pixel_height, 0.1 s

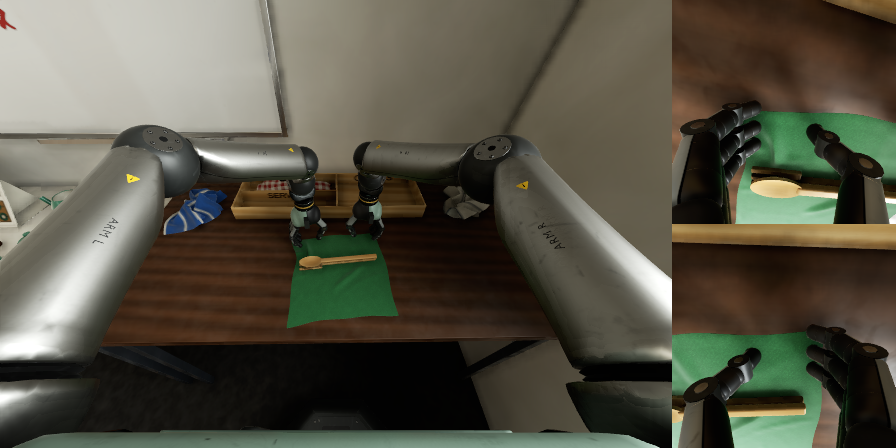R 97 587 524, -1 100 -1, 99 1 12, 48, tips 0 -34 145, 23 32 147, 0 32 146, -23 32 147. L -94 589 503, 0 100 0, 98 0 18, 48, tips 0 34 145, 23 -32 147, 0 -32 147, -23 -32 147. Base. Head 0 46. Camera 614, 0 72 69, 100 0 0

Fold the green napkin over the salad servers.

R362232023500500500501t500500500i500500500m500501500r500500500 L308237020500499500501t500500500i500500500m500500500r500500500 B500500500
